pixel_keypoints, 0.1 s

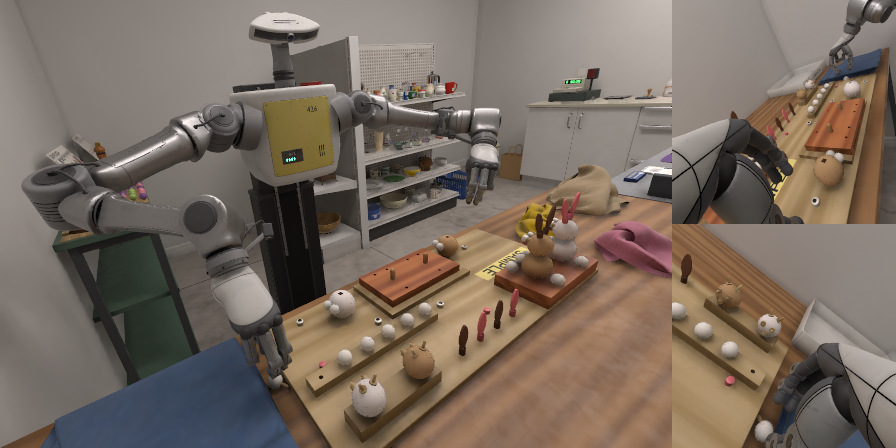R -103 208 501, 10 92 39, 55 27 -79, 31, tips 15 27 134, 26 74 135, 7 74 135, -11 43 71. L 363 -72 853, -12 96 25, 19 -22 96, 44, tips 14 -21 134, 26 -81 135, 7 -81 135, -11 -43 72. Base. Camera 441, -9 -91 -39

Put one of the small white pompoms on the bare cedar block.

R414608515427687512441717502t500500500i500500500m500501500r500500500 L643391500630456504635461495t500500500i500500500m500500500r500499500 B500500500
